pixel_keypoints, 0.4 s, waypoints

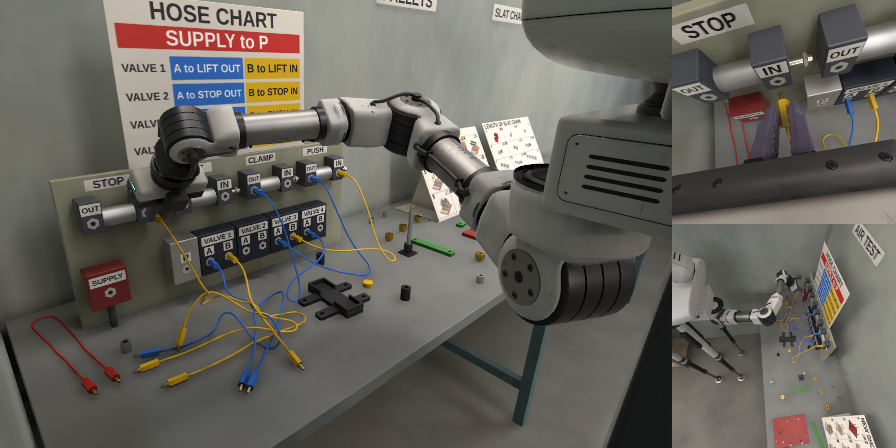R -322 -20 766, -50 48 73, 73 -22 64, 12. Base. Camera 504, 2 -93 -36

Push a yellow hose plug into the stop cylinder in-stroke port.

R335427503315483508326479497 B500500500
